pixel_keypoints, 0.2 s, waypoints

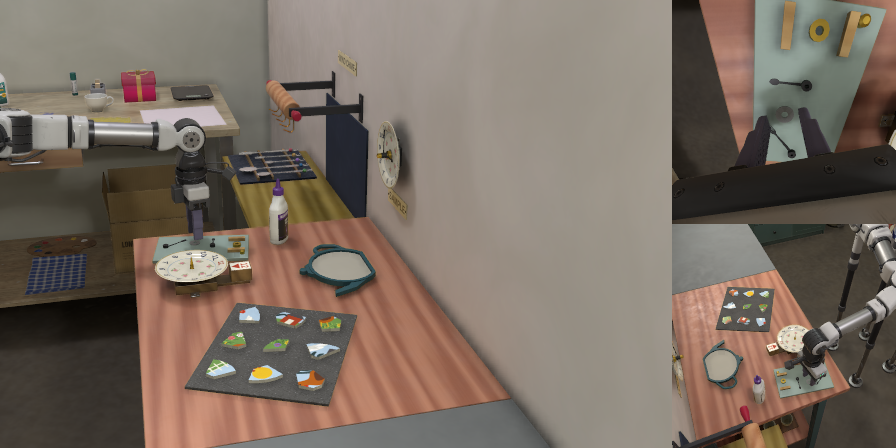R -320 15 1744, 0 93 38, 43 34 -84, 35. Base. Camera 744, 1 -92 -39

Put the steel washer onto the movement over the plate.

R357447505 B500500500
